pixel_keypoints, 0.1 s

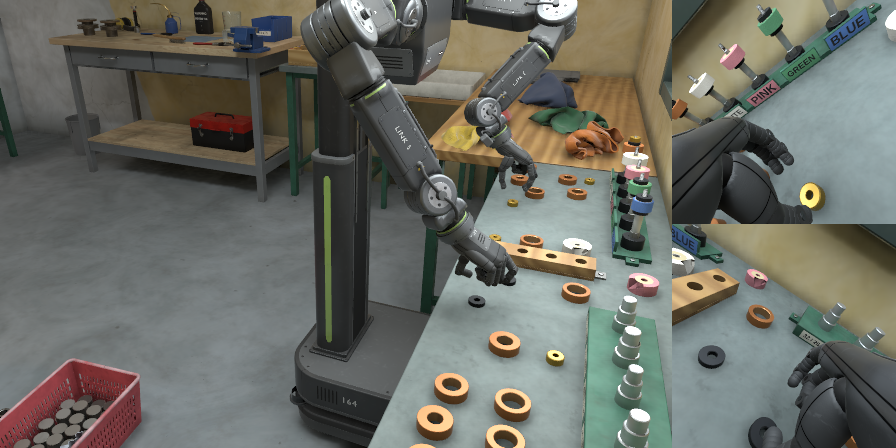R 262 101 983, 9 80 60, 92 16 -36, 26, tips 13 12 91, 13 66 91, 5 36 62, -8 34 56, -18 33 50. L 441 -95 1369, 0 90 43, -99 -7 13, 38, tips 13 -14 104, 20 -65 105, 5 -65 105, -8 -34 55, -18 -33 50. Base. Camera 563, 0 -90 -43

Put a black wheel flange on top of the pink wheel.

R648508497629583498658592496t500500500i500500500r500500500l500500499 L683371500663440500690442500t500500500i500501500m500500500r500500501l500501500 B500500500
